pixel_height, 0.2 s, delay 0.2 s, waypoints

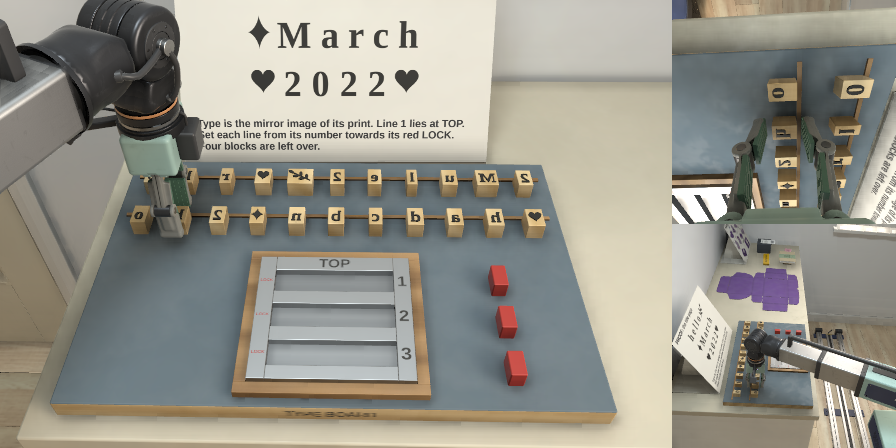R -196 533 541, 0 100 0, 3 0 100, 40. Camera 584, -1 72 70, 100 1 0

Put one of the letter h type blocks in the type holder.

R174210051500499499496
